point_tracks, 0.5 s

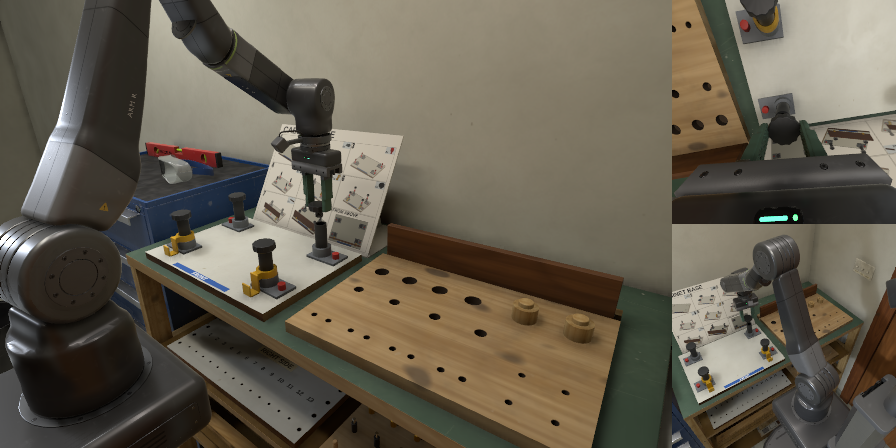R -39 -45 908, 4 93 37, -71 -24 66, 43. Base. Camera 443, -4 -93 -37
0: (314.4, 148.5, 0.864)
1: (327.4, 205.5, 0.887)
2: (307.9, 199.6, 0.929)
base: (0.000, 0.000, 0.000)

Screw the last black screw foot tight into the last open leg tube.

0: (315.4, 149.1, 0.863)
1: (326.8, 205.7, 0.890)
2: (310.3, 200.7, 0.925)
